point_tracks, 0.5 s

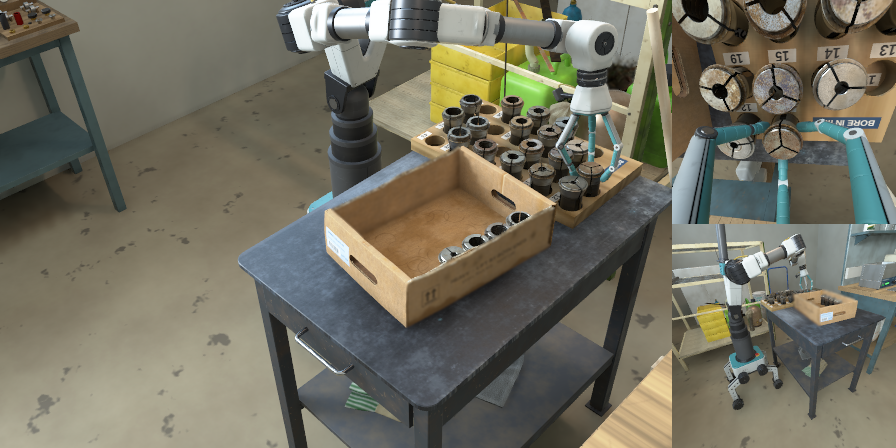R 560 -111 1542, 13 90 42, 98 -18 7, 48, tips 0 -30 198, 24 14 198, -30 15 199. Base. Camera 1771, -8 -78 -62
0: (589.8, 120.6, 1.491)
1: (573.9, 175.3, 1.539)
2: (603.4, 169.9, 1.544)
3: (0.000, -0.030, 0.198)
4: (0.024, 0.014, 0.198)
5: (-0.030, 0.015, 0.199)
base: (0.000, 0.000, 0.000)

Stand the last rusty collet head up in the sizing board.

0: (591.1, 111.4, 1.477)
1: (573.9, 167.0, 1.526)
2: (605.6, 161.4, 1.531)
3: (0.000, -0.033, 0.198)
4: (0.026, 0.015, 0.198)
5: (-0.032, 0.016, 0.199)
